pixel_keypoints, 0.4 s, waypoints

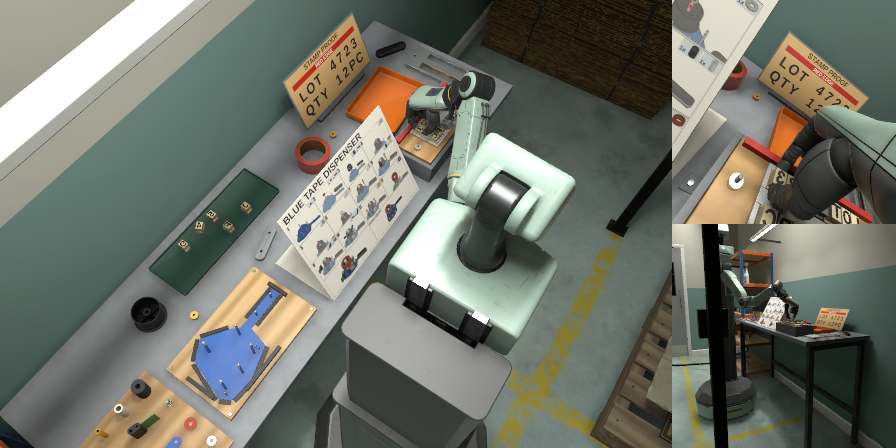R 238 -275 1697, 1 49 87, -78 -54 31, 8, tips 20 37 148, 21 73 150, 8 54 75, -14 52 68. Base. Camera 2296, -2 -50 -87

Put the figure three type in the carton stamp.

R588312500588359499578349501t500496500i499505500m500499501r500500500 B500500500
